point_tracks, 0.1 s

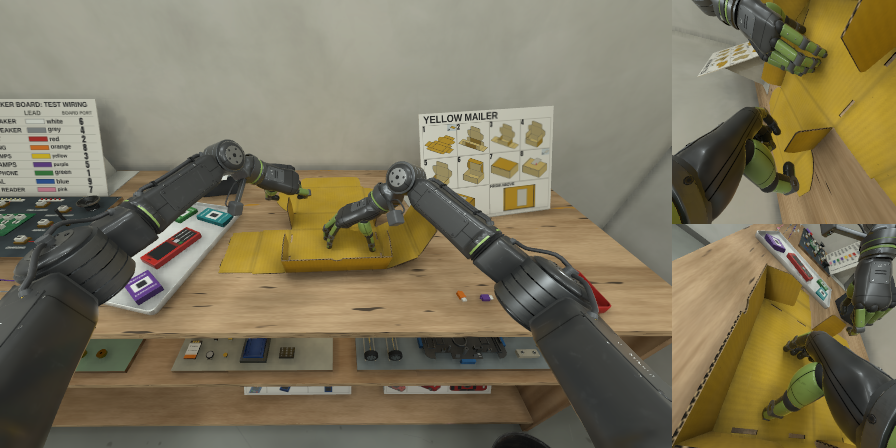R 36 55 664, -2 76 64, -99 -11 11, 94, tips 14 -9 124, 21 99 126, 4 100 124, -13 100 122, -28 99 105. L -131 -70 725, -3 28 96, -100 4 -5, 29, tips 16 -16 107, 16 -78 107, 6 -44 74, -10 -40 66, -21 -39 60. Base. Head 0 39. Camera 474, 0 -78 -63
0: (351.7, 206.4, 0.587)
1: (371.4, 247.2, 0.658)
2: (327.0, 241.8, 0.670)
3: (0.014, -0.009, 0.124)
4: (0.021, 0.099, 0.126)
5: (0.004, 0.100, 0.124)
6: (-0.013, 0.100, 0.122)
7: (-0.028, 0.099, 0.105)
10: (280.7, 178.7, 0.610)
11: (278.9, 198.0, 0.724)
12: (296.8, 197.4, 0.726)
13: (0.016, -0.016, 0.107)
14: (0.016, -0.078, 0.107)
15: (0.006, -0.044, 0.074)
16: (-0.010, -0.040, 0.066)
17: (-0.021, -0.039, 0.060)
base: (0.000, 0.000, 0.000)
head: (0.002, 0.679)

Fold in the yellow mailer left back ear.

0: (351.5, 214.3, 0.600)
1: (371.3, 253.6, 0.669)
2: (328.9, 249.1, 0.682)
3: (0.015, -0.006, 0.125)
4: (0.021, 0.099, 0.125)
5: (0.004, 0.100, 0.125)
7: (-0.028, 0.100, 0.105)
10: (282.2, 184.8, 0.630)
11: (280.5, 202.8, 0.744)
12: (297.8, 202.2, 0.746)
16: (-0.010, -0.040, 0.067)
head: (0.004, 0.682)
